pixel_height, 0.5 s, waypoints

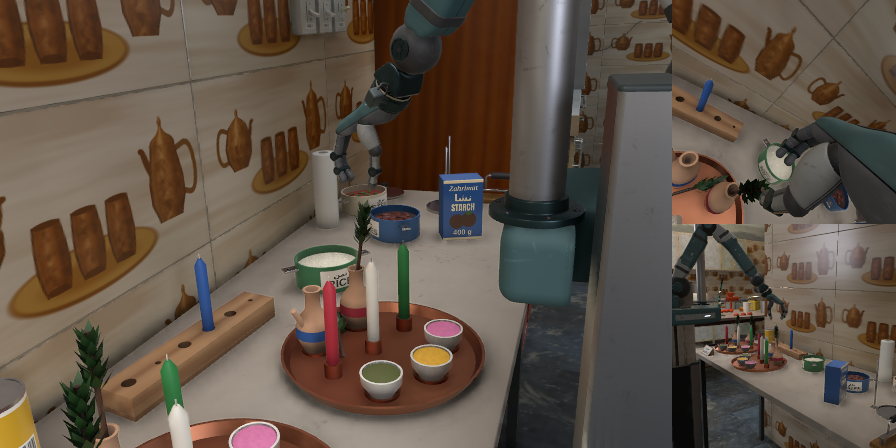R 27 242 963, 0 100 -1, -69 1 73, 45, tips 15 17 124, 24 77 125, 6 77 125. Base. Camera 529, -2 32 95, 100 5 0

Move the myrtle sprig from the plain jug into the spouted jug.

R363220206501501500501t500500501i500500500m500500500 B500500500
